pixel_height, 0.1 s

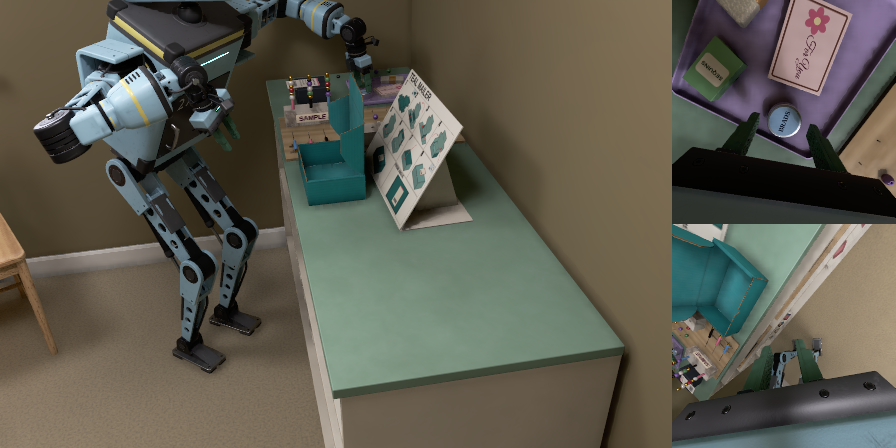R -294 702 1540, 30 92 25, -43 37 -82, 32. L 60 870 2333, 15 99 8, 44 0 -90, 66. Base. Camera 918, -2 53 85, 100 5 0

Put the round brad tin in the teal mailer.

R229139217 L363089032500500500500 B500500500
